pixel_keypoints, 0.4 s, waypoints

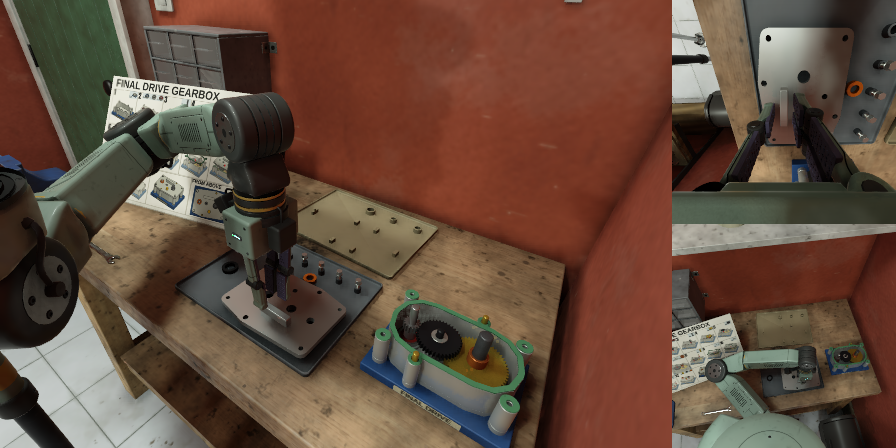R -100 100 509, -4 84 53, 60 -41 69, 23. Base. Camera 432, 4 -84 -54

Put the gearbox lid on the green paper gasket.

R428522531 B500500500
